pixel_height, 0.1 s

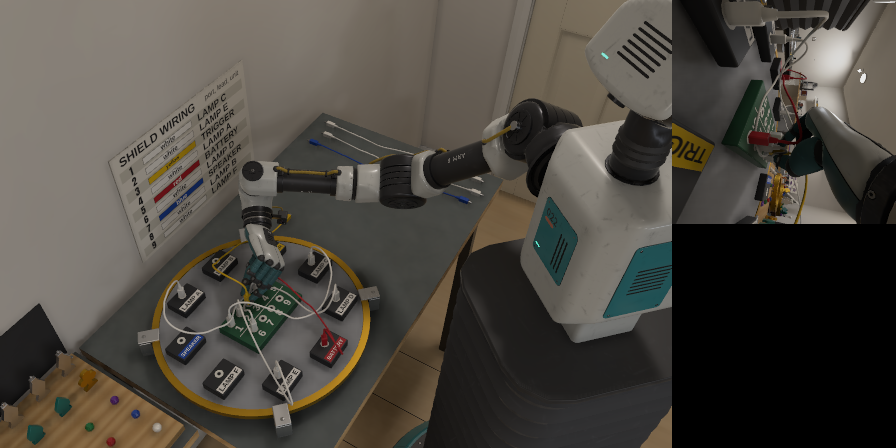R -176 1046 799, -46 59 -66, 74 -14 -65, 1, tips 14 34 124, 16 56 126, 6 45 62, -10 43 56, -22 42 51. Base. Camera 1142, 0 72 69, 100 0 0

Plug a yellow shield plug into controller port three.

R250294092500500500499t502513496i502487495m500500500r500499500l501499500 B500500500
